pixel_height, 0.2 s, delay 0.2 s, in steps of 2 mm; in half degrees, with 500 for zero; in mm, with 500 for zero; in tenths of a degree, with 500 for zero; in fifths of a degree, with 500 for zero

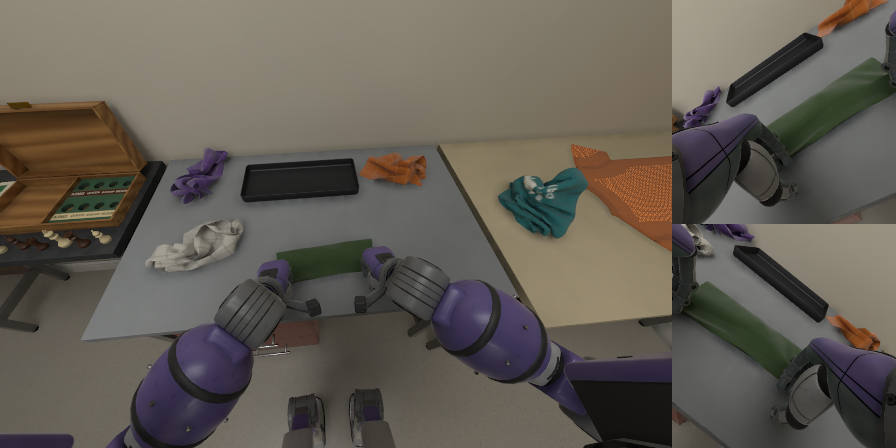R 83 516 200, 0 100 -6, -19 6 98, 20, tips 15 29 124, 21 65 125, 4 65 125, -13 65 122. L -113 516 171, 3 100 -5, 19 -6 -98, 20, tips 15 -29 124, 21 -64 125, 4 -64 125, -13 -65 122. Base. Head -5 55. Camera 1341, 0 82 58, 100 0 0

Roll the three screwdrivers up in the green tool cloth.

R363271416495501506501t500500500i500500500m500501500r500500500 L291284417497500493501t500500500i500500500m501500500r500499500
